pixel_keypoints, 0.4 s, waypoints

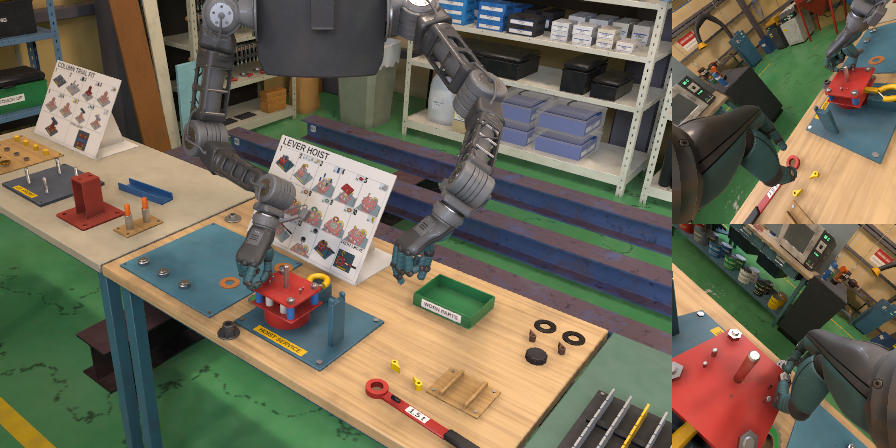R -179 144 1576, -1 89 46, -48 40 -78, 6, tips 18 32 106, 18 62 109, 7 44 63, -10 43 56. L 154 106 1384, -2 88 47, 93 -16 34, 17, tips 15 -25 125, 15 -70 125, 6 -43 74, -10 -40 66. Base. Camera 947, 2 -89 -46

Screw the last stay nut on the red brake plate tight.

R420525500419586503424597499t500495501i500505500m500499504r500499504 L578499500t500500500i500501500m500500500r500500500 B500500500
